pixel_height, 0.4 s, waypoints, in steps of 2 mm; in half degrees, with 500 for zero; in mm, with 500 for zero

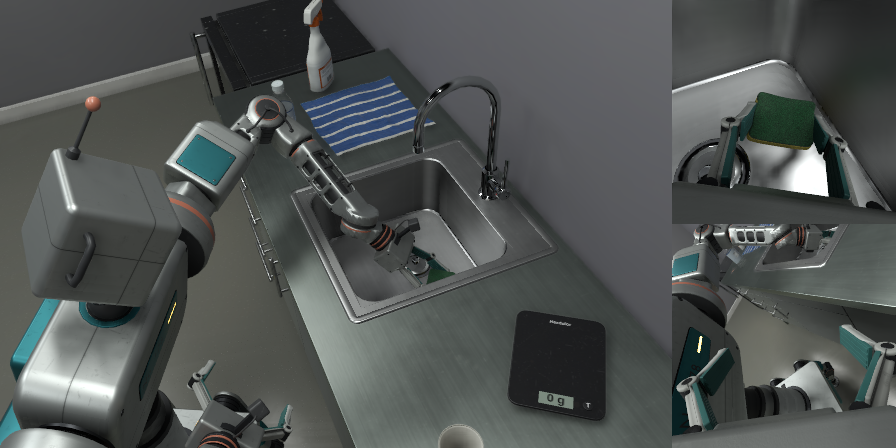R -255 957 595, 6 48 87, 81 49 -32, 144. L 127 1219 1023, 69 69 -22, -31 0 -95, 78. Camera 1994, -7 69 72, 99 11 0

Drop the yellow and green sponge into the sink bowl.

R248387519 L437282388500500500535
